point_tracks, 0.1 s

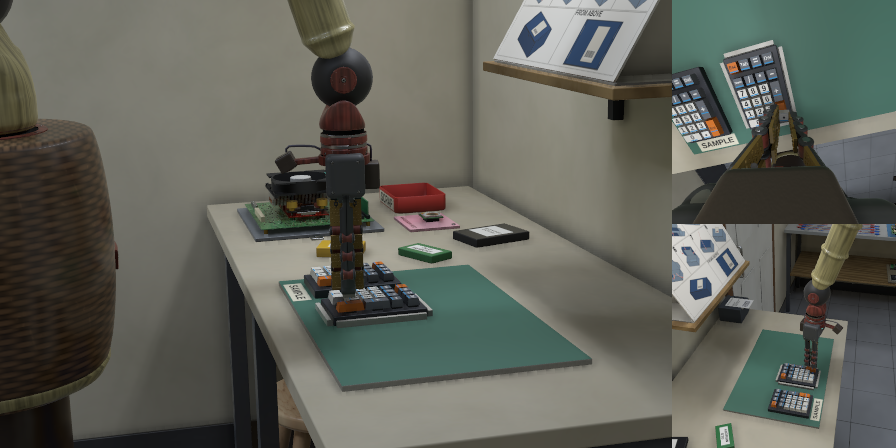R 17 75 1499, 3 98 22, 2 22 -98, 15. Base. Camera 483, -3 -97 -23
0: (344.3, 192.2, 1.473)
1: (346.6, 273.5, 1.516)
2: (347.2, 280.3, 1.482)
base: (0.000, 0.000, 0.000)

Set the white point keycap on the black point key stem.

0: (337.9, 191.7, 1.490)
1: (338.1, 272.2, 1.532)
2: (342.6, 278.4, 1.501)
